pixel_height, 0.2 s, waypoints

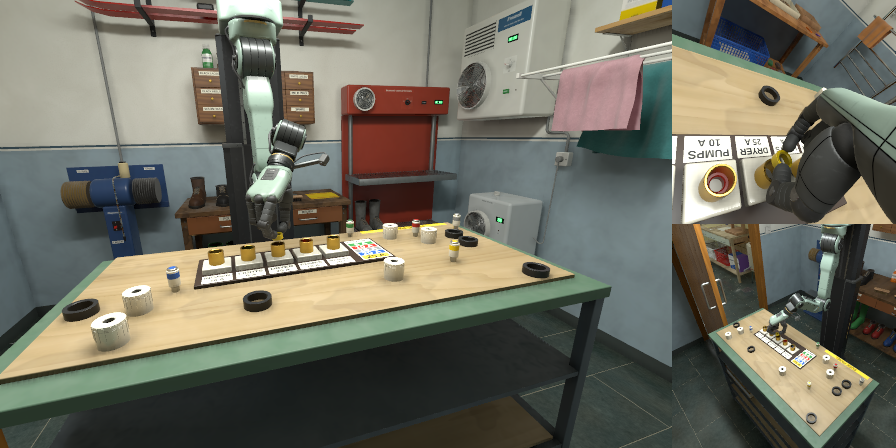R -141 223 689, -2 100 -6, -32 -6 -94, 9, tips 22 36 129, 24 74 131, 8 54 76, -13 51 68. Base. Camera 300, 0 27 96, 100 2 0

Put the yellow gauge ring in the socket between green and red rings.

R275238072501500500496t500502499i500497499m500500502r500500502 B501500500
